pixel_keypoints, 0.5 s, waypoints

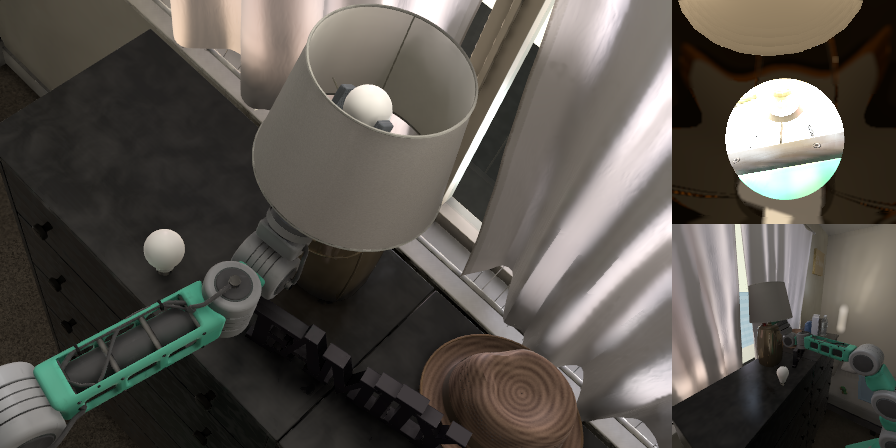R 32 -135 1082, 49 -72 -48, -61 -68 40, 58. Camera 1271, 16 -48 -87

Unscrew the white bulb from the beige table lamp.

R500460497555351507500317491
